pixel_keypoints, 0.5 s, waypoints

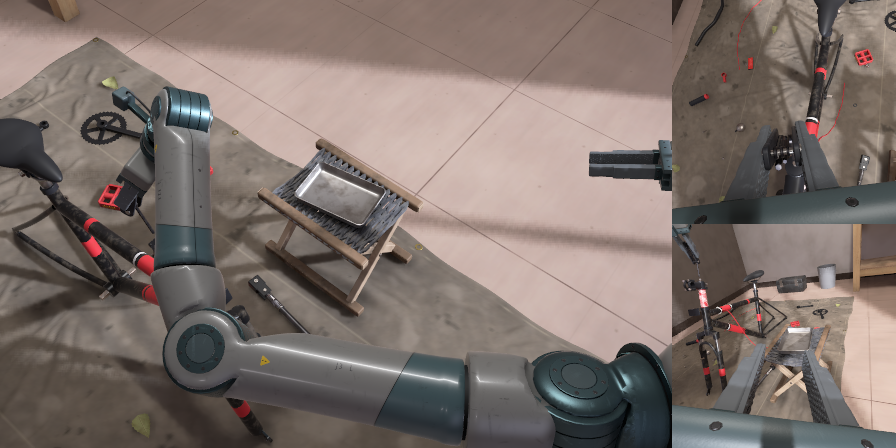R 526 -122 1335, -94 -4 34, 31 -53 79, 45. L -353 -51 1121, -53 40 75, 34 -71 61, 28. Camera 1596, 1 -58 -81

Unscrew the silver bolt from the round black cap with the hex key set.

R821410500756420500756398500 L281446471295452487284461509
